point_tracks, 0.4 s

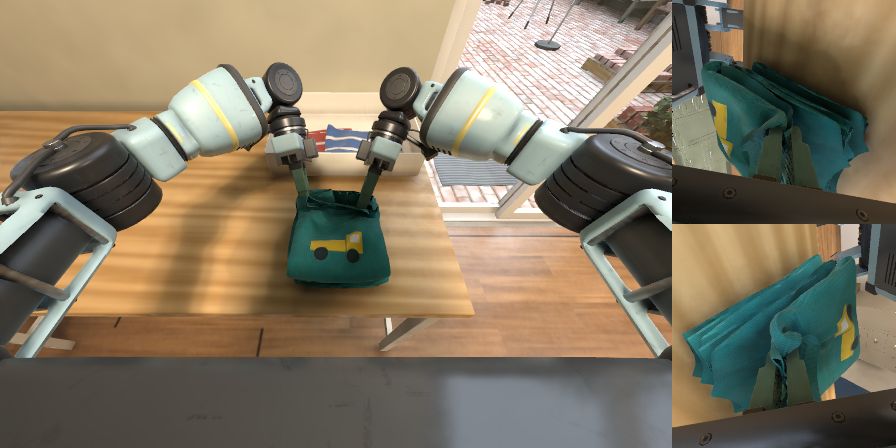R 55 -45 462, -33 91 24, -6 23 -97, 7. L -63 -52 467, 21 95 22, 6 -24 97, 6. Base. Head 0 55. Camera 1242, 0 -57 -82
0: (383.8, 143.1, 0.433)
1: (361.4, 200.4, 0.475)
2: (362.1, 202.2, 0.449)
10: (290.1, 138.5, 0.440)
11: (306.1, 197.3, 0.479)
12: (303.7, 198.9, 0.454)
base: (0.000, 0.000, 0.000)
head: (0.000, 0.960)

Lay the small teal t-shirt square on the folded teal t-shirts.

0: (383.5, 143.3, 0.436)
1: (361.1, 200.1, 0.479)
2: (361.8, 202.0, 0.453)
10: (290.4, 138.7, 0.444)
11: (306.4, 197.0, 0.483)
12: (304.0, 198.6, 0.458)
head: (0.000, 0.958)
